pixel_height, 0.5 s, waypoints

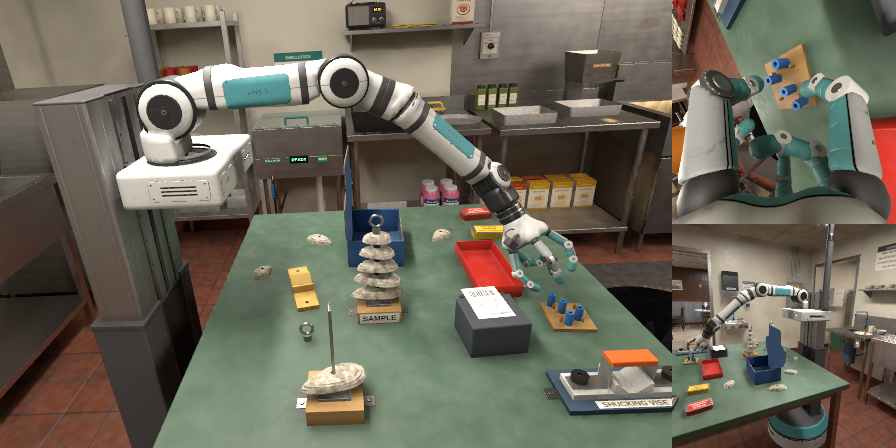R 451 544 879, 46 79 -41, 3 45 89, 59, tips 0 -49 147, 40 -14 147, -13 -17 93, -25 34 147, -47 -15 147. Base. Camera 633, -2 41 91, 100 5 0

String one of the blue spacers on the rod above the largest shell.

R543275078491490503501t500500500i500500500m500500500r500500500l500499500
